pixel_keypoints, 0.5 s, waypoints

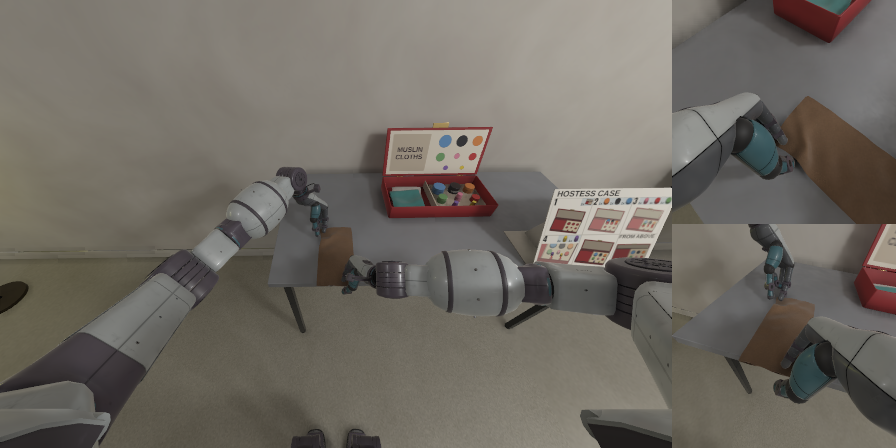R 32 206 771, -40 69 61, 0 -66 75, 13, tips 21 35 153, 23 81 155, 9 54 93. L -64 26 925, 9 96 25, -44 27 -86, 12, tips 21 -34 153, 23 -80 155, 9 -54 93. Base. Head 0 48. Camera 733, 0 -67 -74

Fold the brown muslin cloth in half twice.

R524558505509597498508581509t500500500i499502501m500500499 L481464504481508501487504511t500500499i499496501 B500500500 E500500
